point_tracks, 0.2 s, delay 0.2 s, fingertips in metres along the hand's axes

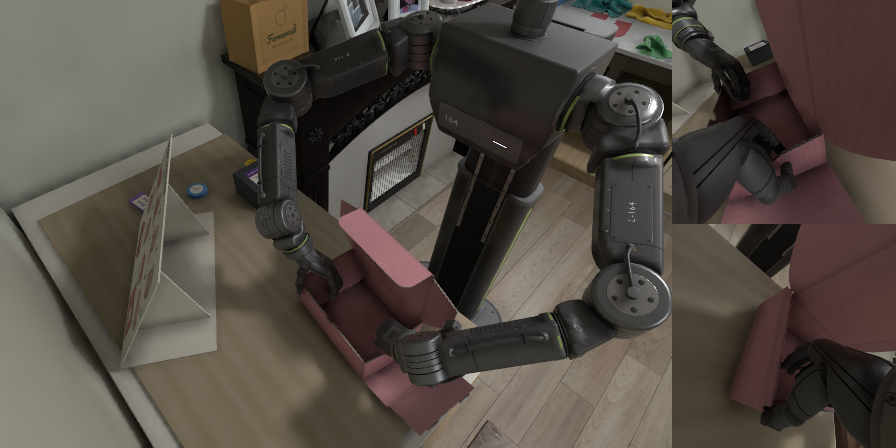R -45 146 894, -15 88 45, 97 5 22, 56, tips 12 4 104, 17 73 106, 4 73 105, -11 70 102, -23 71 92. L 135 244 837, 29 51 81, 68 49 -55, 0, tips 14 -29 90, 17 -41 89, 5 -38 52, -8 -36 46, -18 -35 42. Base. Camera 824, 2 -68 -73
0: (322.0, 242.1, 0.840)
1: (297.6, 288.5, 0.886)
2: (331.6, 289.2, 0.902)
3 thumb: (0.012, 0.004, 0.104)
4 index: (0.017, 0.073, 0.106)
5 middle: (0.004, 0.073, 0.105)
6 ring: (-0.011, 0.070, 0.102)
7 little: (-0.023, 0.071, 0.092)
10: (389.7, 323.0, 0.740)
11: (404.1, 343.9, 0.832)
12: (396.7, 337.6, 0.843)
13 thumb: (0.014, -0.029, 0.090)
14 index: (0.017, -0.041, 0.089)
15 middle: (0.005, -0.038, 0.052)
16 ring: (-0.008, -0.036, 0.046)
17 little: (-0.018, -0.035, 0.042)
base: (0.000, 0.000, 0.000)

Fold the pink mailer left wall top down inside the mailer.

0: (321.8, 242.7, 0.841)
1: (297.1, 289.0, 0.886)
2: (331.7, 289.7, 0.903)
3 thumb: (0.013, 0.005, 0.105)
4 index: (0.018, 0.075, 0.106)
6 ring: (-0.011, 0.069, 0.102)
10: (382.3, 333.4, 0.745)
11: (405.1, 345.8, 0.838)
12: (397.6, 339.3, 0.850)
13 thumb: (0.017, -0.047, 0.080)
14 index: (0.019, -0.027, 0.080)
16 ring: (-0.009, -0.035, 0.047)
17 little: (-0.018, -0.035, 0.043)
